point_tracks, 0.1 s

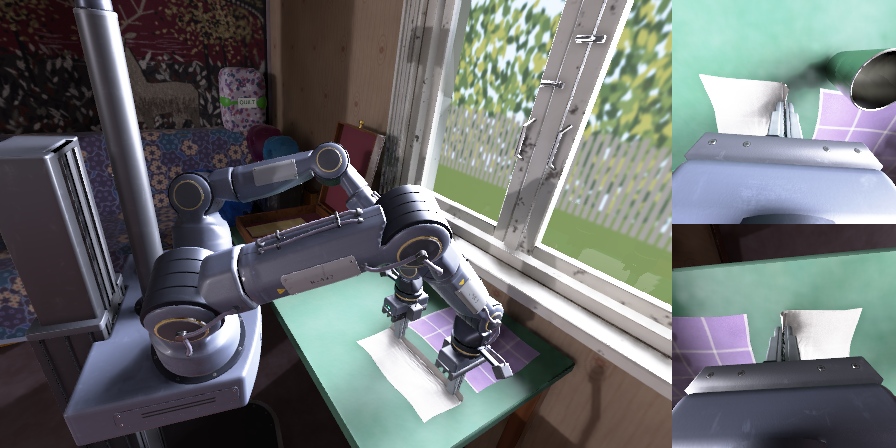R 266 367 758, -6 89 44, -86 18 -47, 2. L 171 290 900, -6 89 45, 87 -17 47, 2. Base. Camera 669, 6 -89 -45
0: (464.8, 346.6, 0.705)
1: (455.8, 383.5, 0.763)
2: (449.1, 387.4, 0.753)
10: (405.9, 295.4, 0.846)
11: (402.0, 329.6, 0.905)
12: (395.7, 332.3, 0.894)
base: (0.000, 0.000, 0.000)

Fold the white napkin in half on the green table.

0: (465.1, 346.7, 0.705)
1: (455.9, 383.8, 0.762)
2: (449.7, 387.4, 0.753)
10: (406.1, 295.7, 0.846)
11: (401.9, 330.0, 0.904)
12: (396.1, 332.4, 0.895)
